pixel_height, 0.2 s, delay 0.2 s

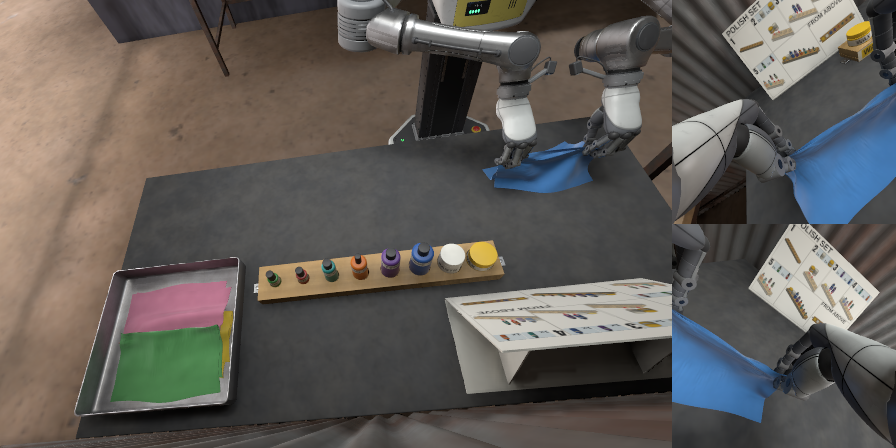R 343 664 531, 0 100 -2, 7 -2 -100, 0, tips 17 42 134, 25 56 135, 6 59 136, -11 51 132. L 533 670 538, 0 100 -3, -7 3 100, 0, tips 16 -34 134, 24 -49 134, 8 -52 136, -11 -51 132. Base. Camera 759, -11 86 49, 99 12 0

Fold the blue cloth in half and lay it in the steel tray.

R508157095500500500500t502517494i498491497m500494497r500500500 L592149094500500500500t502481494i498507497m499505497r500500500 B500500500
